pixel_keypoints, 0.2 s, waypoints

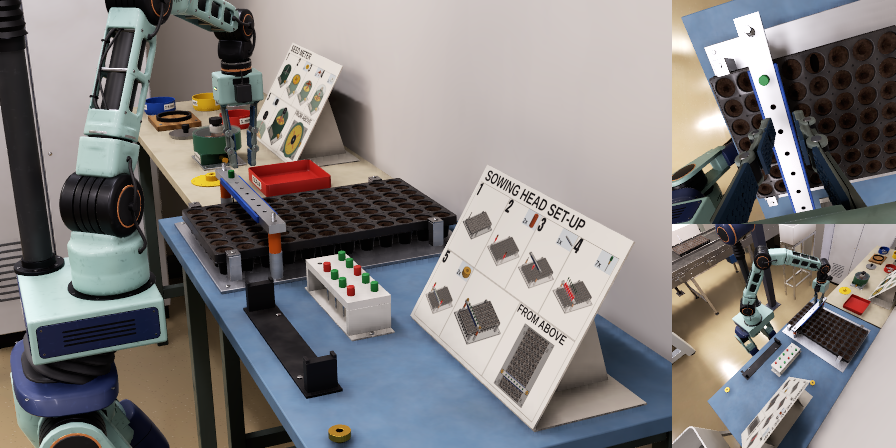R -200 -145 2182, 3 94 34, 93 -15 32, 27. Base. Camera 1656, -4 -94 -34

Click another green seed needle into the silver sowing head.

R414324481408410481429405481 B500501500
